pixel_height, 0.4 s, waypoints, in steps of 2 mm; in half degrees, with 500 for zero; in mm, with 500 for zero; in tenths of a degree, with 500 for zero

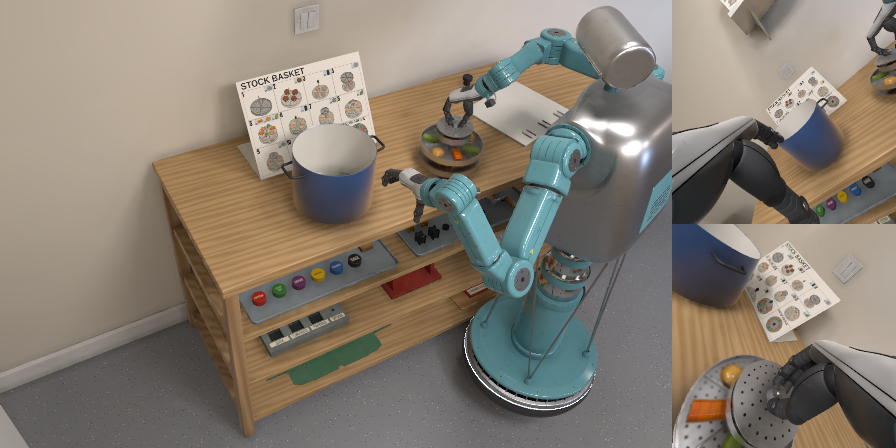R 408 1135 1608, 0 100 0, -87 0 49, 16, tips 15 30 124, 23 61 125, 7 60 125. L 197 1036 1135, -20 94 28, 56 34 -76, 96, tips 15 12 123, 21 -106 124, 4 -106 125. Base. Camera 2128, 2 70 71, 100 -3 0

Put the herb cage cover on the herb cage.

R454123491500500500485t500505499i500497499m500497499 L402199546 B500500500
